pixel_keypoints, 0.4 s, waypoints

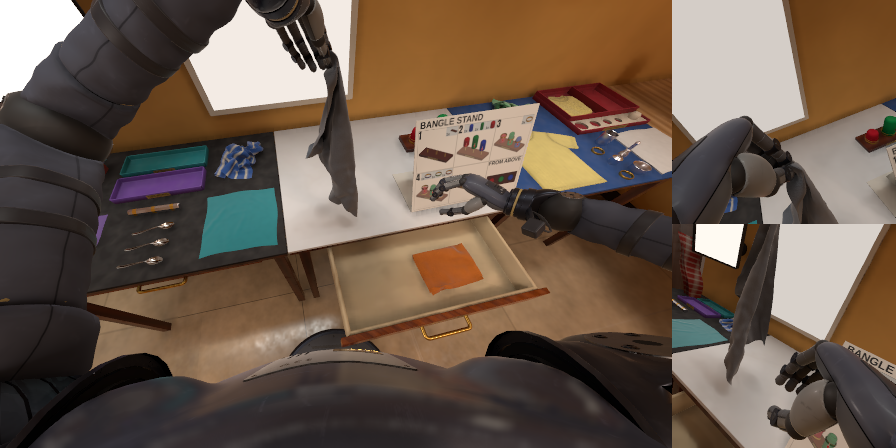R 264 -51 567, -53 29 80, -49 -87 0, 25, tips 15 26 124, 21 67 126, 4 67 125, -13 67 121, -27 69 109. L -17 -293 396, 38 27 89, 20 91 -36, 0, tips 14 -46 124, 21 -52 126, 4 -45 125, -13 -47 122, -28 -49 109. Base. Head -3 58. Camera 1444, 0 -53 -85

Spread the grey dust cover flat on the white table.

R653437500606478500599459500t500500500i500500499m500501500r500500500l500500500 L451133500t507462475i497525487m501511493r500500500l500500500 B500500500
